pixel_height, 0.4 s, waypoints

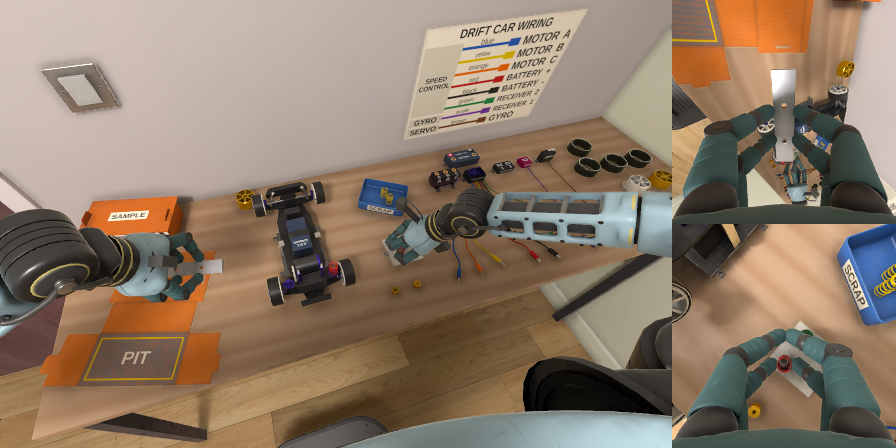R 140 606 398, -42 87 27, 55 0 83, 0, tips 19 -4 131, 19 8 131, -19 16 131, -19 -15 131. L -246 452 251, 15 89 43, -5 -43 90, 18, tips 19 17 131, 19 -17 131, -19 -16 131, -19 17 131. Base. Head -17 53. Camera 655, 0 80 60, 100 0 0

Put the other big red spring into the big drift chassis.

R398219152500491500500t500503499i500495499m500496499r500504499 L185267203500500500485t500495499i500507498m500509497r500493498
